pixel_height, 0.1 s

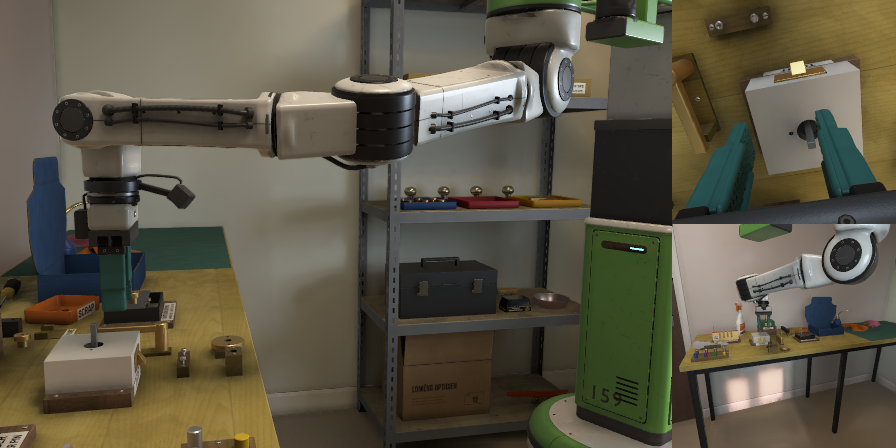R -285 201 778, 0 100 0, 21 0 -98, 48. Base. Camera 318, 0 13 99, 100 -1 0

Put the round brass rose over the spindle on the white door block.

R154287119500500500520 B500500500
